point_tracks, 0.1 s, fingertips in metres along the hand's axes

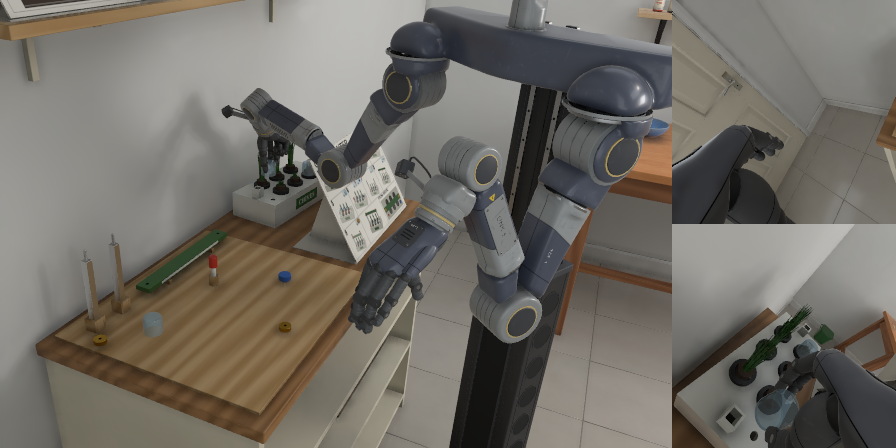R -195 -171 1795, -6 90 44, 30 -40 86, 35, tips 14 21 125, 24 72 125, 7 72 125, -10 42 58, -21 42 52. L 77 119 913, -5 89 45, 81 -23 54, 96, tips 15 12 123, 21 -106 124, 4 -106 125, -13 -107 122, -28 -104 102. Base. Camera 835, 5 -89 -45
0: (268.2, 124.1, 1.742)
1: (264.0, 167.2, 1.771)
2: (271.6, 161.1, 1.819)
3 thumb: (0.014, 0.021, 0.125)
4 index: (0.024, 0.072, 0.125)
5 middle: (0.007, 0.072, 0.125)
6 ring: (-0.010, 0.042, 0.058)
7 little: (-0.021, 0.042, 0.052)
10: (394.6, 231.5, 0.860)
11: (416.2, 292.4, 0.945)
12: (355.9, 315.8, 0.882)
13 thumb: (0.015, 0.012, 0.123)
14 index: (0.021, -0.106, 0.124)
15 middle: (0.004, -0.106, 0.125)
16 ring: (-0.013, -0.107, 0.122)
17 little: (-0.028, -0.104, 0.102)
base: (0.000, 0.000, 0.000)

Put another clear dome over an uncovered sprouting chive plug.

0: (279.7, 120.9, 1.783)
1: (275.7, 162.2, 1.819)
2: (282.1, 158.0, 1.853)
3 thumb: (0.014, 0.029, 0.123)
4 index: (0.023, 0.069, 0.125)
5 middle: (0.007, 0.067, 0.124)
7 little: (-0.021, 0.041, 0.053)
10: (394.6, 231.5, 0.860)
11: (416.2, 292.4, 0.945)
12: (356.0, 315.8, 0.882)
